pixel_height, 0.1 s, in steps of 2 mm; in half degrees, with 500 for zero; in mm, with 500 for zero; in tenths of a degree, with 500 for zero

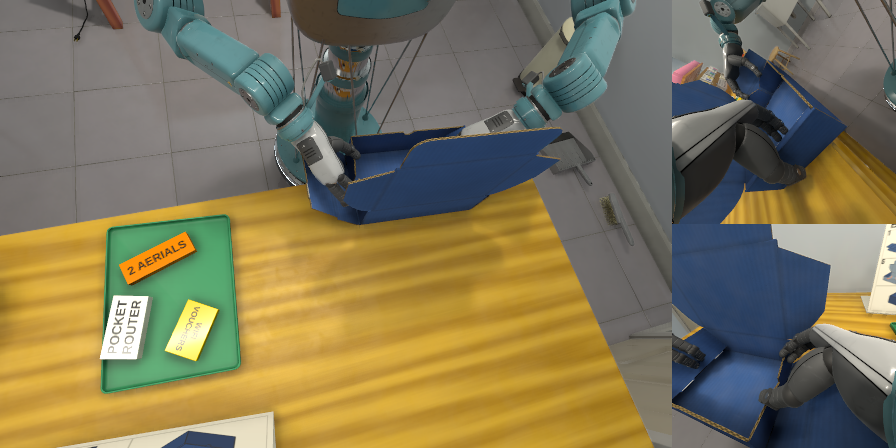R 107 553 289, 69 70 16, 17 5 -98, 61, tips 19 10 125, 23 86 125, 4 88 125. L 336 581 337, 3 97 -23, 98 1 18, 56, tips 15 -12 125, 21 -84 126, 4 -82 125. Base. Camera 1449, 12 94 32, 99 -12 0

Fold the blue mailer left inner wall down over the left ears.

R355173445501500501504t496496500i499502500m500500500 L462165433500500499499t500497500i500498500m500498500
